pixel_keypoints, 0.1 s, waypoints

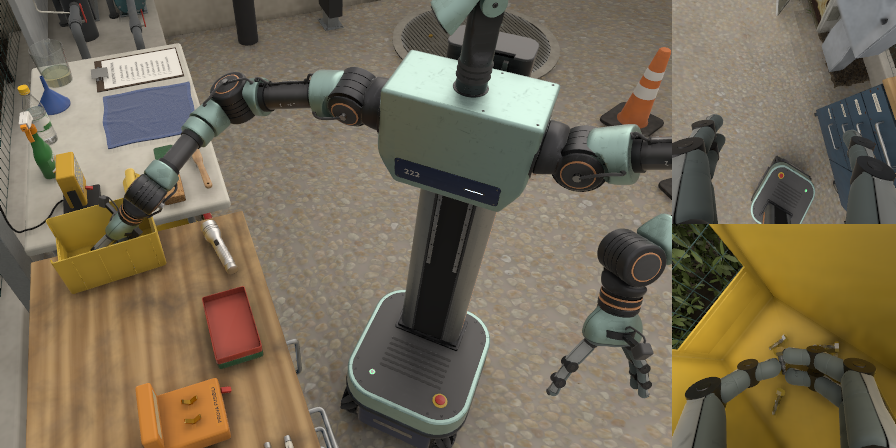R -573 62 1376, -62 55 56, 36 -43 83, 2, tips 0 -12 130, 12 7 131, -12 8 131. L 431 267 913, -4 93 37, -100 0 -9, 126, tips 0 75 145, 12 -74 147, -12 -74 147. Camera 1948, -1 -68 -74

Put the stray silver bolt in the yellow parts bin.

R290495500268538502272534498t500506496i500497498m500497499 L775646500717742500800738500
